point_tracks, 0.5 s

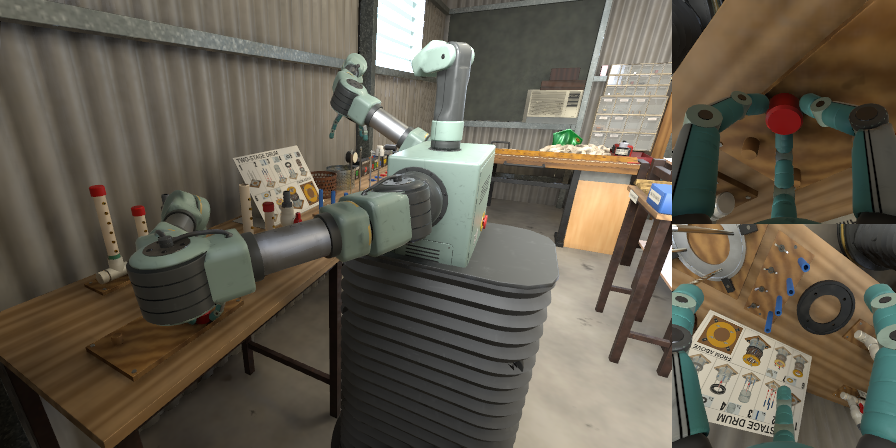R 65 -342 1298, 0 94 35, -49 31 -82, 142, tips 0 -82 147, 71 41 147, -71 41 147. L -299 199 754, 0 93 36, -65 27 -71, 32, tips 0 25 146, 21 -12 146, -21 -12 146. Base. Camera 482, 0 -94 -35
0: (352.4, 101.1, 1.255)
1: (360.8, 132.4, 1.364)
2: (342.0, 136.3, 1.231)
3: (0.000, -0.082, 0.147)
4: (0.071, 0.041, 0.147)
5: (-0.071, 0.041, 0.147)
10: (193.5, 264.2, 0.710)
11: (190.4, 317.3, 0.735)
12: (212.3, 306.7, 0.772)
13: (0.000, 0.025, 0.146)
14: (0.021, -0.012, 0.146)
15: (-0.021, -0.012, 0.146)
base: (0.000, 0.000, 0.000)

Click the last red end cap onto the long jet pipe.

0: (352.4, 101.1, 1.255)
1: (360.7, 132.4, 1.364)
2: (342.0, 136.2, 1.231)
10: (194.9, 244.1, 0.710)
11: (196.1, 296.1, 0.741)
12: (209.5, 290.0, 0.764)
13: (0.000, 0.006, 0.138)
14: (-0.003, 0.001, 0.134)
15: (0.003, 0.002, 0.133)
